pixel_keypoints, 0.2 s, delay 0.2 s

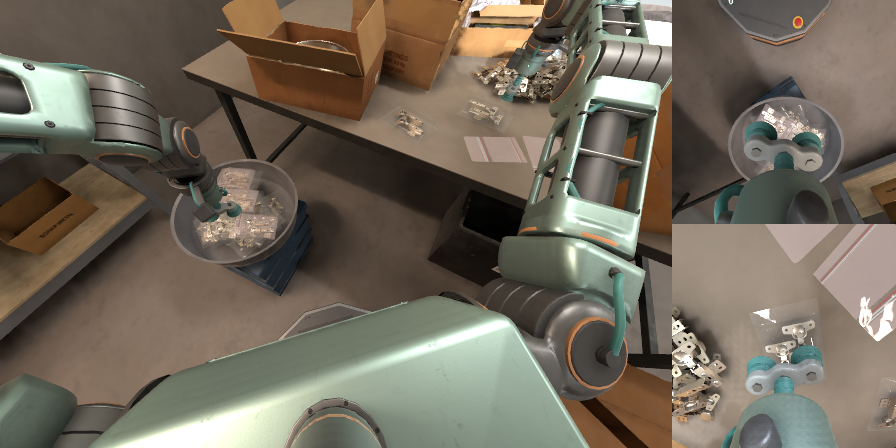R 493 -371 638, 0 49 87, -58 71 -40, 40. L -249 -23 495, 0 48 88, -96 23 -13, 40. Camera 1251, 0 -48 -88

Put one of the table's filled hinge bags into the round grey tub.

R695250545 L365444560
